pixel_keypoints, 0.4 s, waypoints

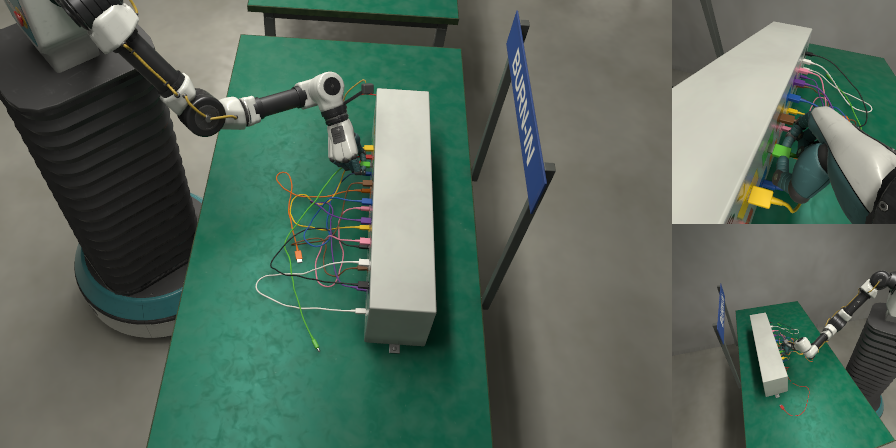R 73 -142 1614, 47 55 69, -9 81 -58, 3, tips 17 33 106, 18 57 108, 6 45 63, -10 43 56, -22 42 51. Base. Camera 1344, 3 -57 -82

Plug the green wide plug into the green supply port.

R508369497529411498528417501t502516490i505480485m500500500r499500500l500500500 B500500500
